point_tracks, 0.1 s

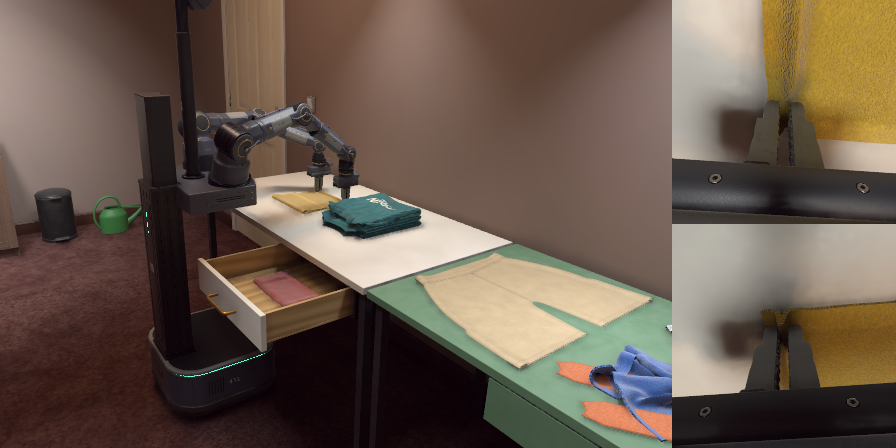R 42 -105 2376, -2 94 34, -83 18 -53, 6. L -86 -172 2557, -2 94 34, -83 17 -53, 7. Base. Camera 1491, 2 -94 -33
0: (344.9, 174.7, 2.335)
1: (346.6, 199.7, 2.383)
2: (341.9, 200.6, 2.369)
10: (317.9, 164.4, 2.517)
11: (315.3, 188.6, 2.550)
12: (320.0, 187.9, 2.564)
base: (0.000, 0.000, 0.000)

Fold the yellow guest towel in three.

0: (344.1, 175.4, 2.334)
1: (345.4, 200.5, 2.380)
2: (341.6, 201.2, 2.369)
10: (317.2, 165.1, 2.516)
11: (314.9, 189.3, 2.550)
12: (319.1, 188.6, 2.563)
